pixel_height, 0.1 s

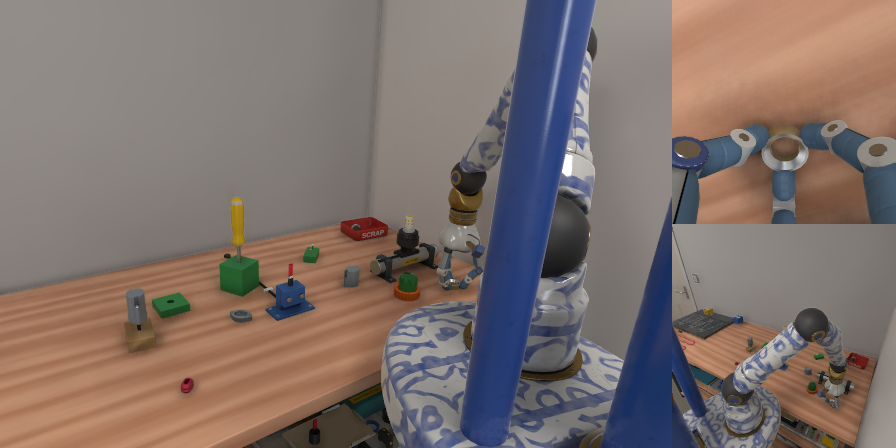R 293 492 1001, 0 100 1, -94 0 33, 28, tips 0 -21 146, 19 11 146, -20 12 146. Base. Camera 506, 1 34 94, 100 -4 0

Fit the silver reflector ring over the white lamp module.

R453278021500500500485t500513494i484491491m515491492 B500500500
